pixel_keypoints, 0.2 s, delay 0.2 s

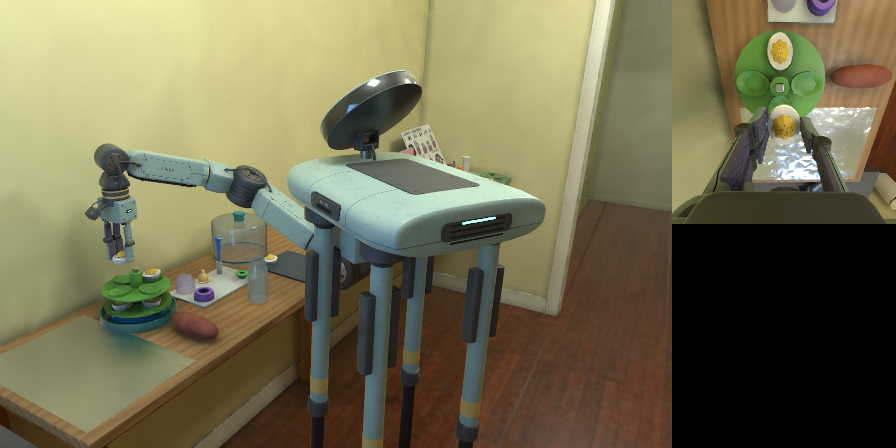R -549 74 1436, -2 95 32, 86 18 -48, 40. Base. Camera 755, 3 -94 -33

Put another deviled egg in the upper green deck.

R278495503275557501289564504 B500500500
